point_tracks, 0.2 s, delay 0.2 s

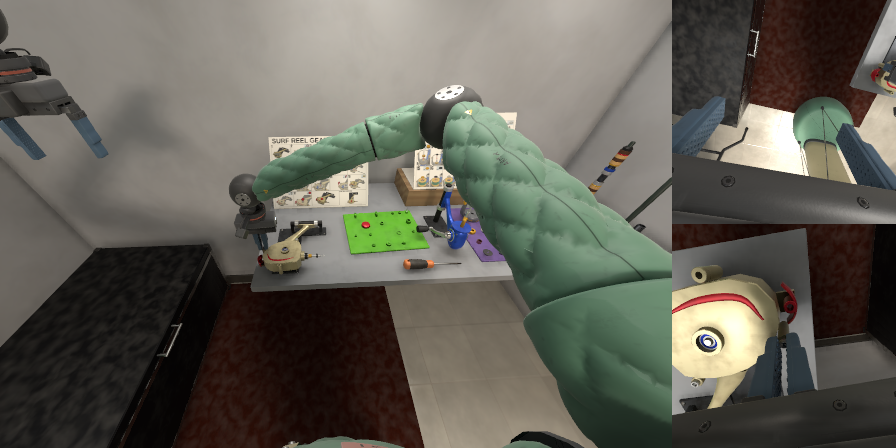R -235 69 742, -1 75 66, -99 8 -11, 7. L -532 -144 457, 0 75 66, 100 -4 5, 110. Base. Head -4 41. Camera 1427, 0 -75 -66
0: (253.7, 215.7, 0.663)
1: (266.3, 244.0, 0.744)
2: (257.7, 244.8, 0.741)
10: (10.7, 80.3, 0.378)
11: (101.2, 149.6, 0.460)
12: (31.6, 151.4, 0.453)
base: (0.000, 0.000, 0.000)
head: (-0.070, 0.724)

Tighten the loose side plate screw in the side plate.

0: (253.5, 215.7, 0.664)
1: (263.8, 246.2, 0.737)
2: (260.3, 243.0, 0.748)
10: (10.6, 80.1, 0.377)
11: (101.1, 149.5, 0.460)
12: (31.5, 151.2, 0.453)
